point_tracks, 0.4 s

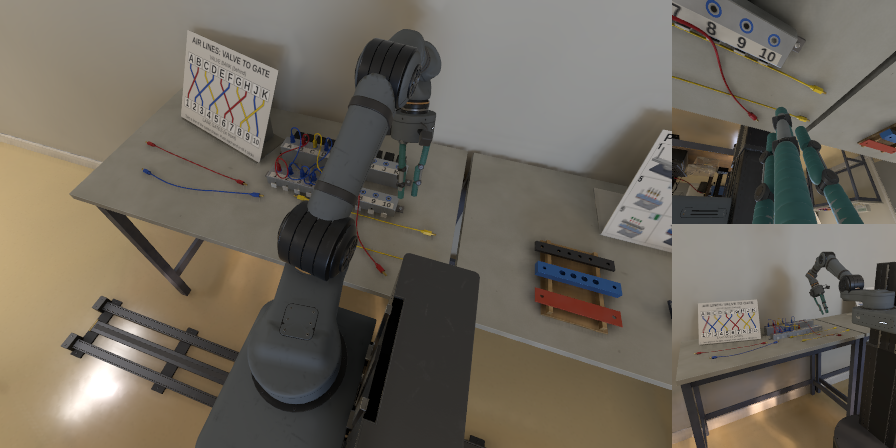R 182 -88 857, 0 87 49, 65 -37 67, 30. Base. Camera 798, 0 -57 -82
0: (409.6, 144.0, 0.799)
1: (399.7, 192.4, 0.841)
2: (409.3, 186.6, 0.874)
base: (0.000, 0.000, 0.000)

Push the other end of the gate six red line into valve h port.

0: (393.0, 152.3, 0.810)
1: (390.8, 201.7, 0.830)
2: (396.4, 196.3, 0.872)
